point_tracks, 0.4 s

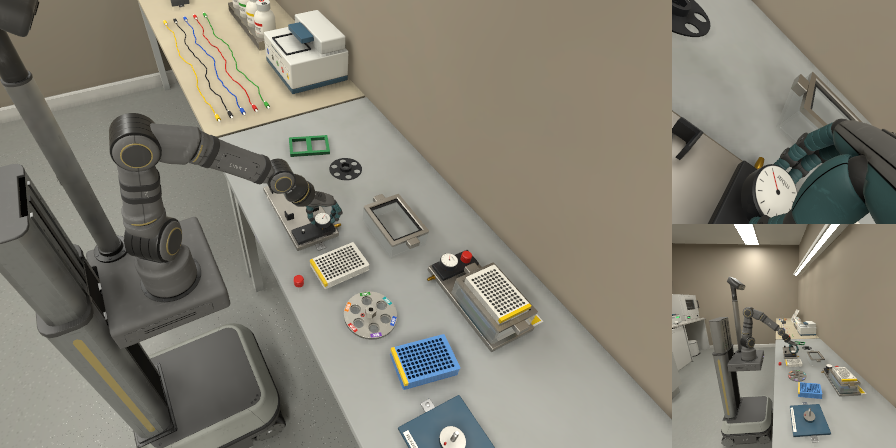R -35 -13 1234, -2 67 74, 96 -19 19, 37, tips 12 14 104, 18 64 105, 3 63 105. Base. Camera 1820, 1 -66 -75
0: (321.6, 185.0, 1.145)
1: (311.3, 220.0, 1.229)
2: (332.1, 216.0, 1.240)
3: (0.012, 0.014, 0.104)
4: (0.018, 0.064, 0.105)
5: (0.003, 0.063, 0.105)
base: (0.000, 0.000, 0.000)

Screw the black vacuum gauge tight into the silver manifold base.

0: (321.7, 184.9, 1.144)
1: (314.7, 216.2, 1.237)
2: (329.9, 219.6, 1.229)
3: (0.017, 0.032, 0.100)
4: (0.017, 0.051, 0.102)
5: (0.003, 0.057, 0.104)
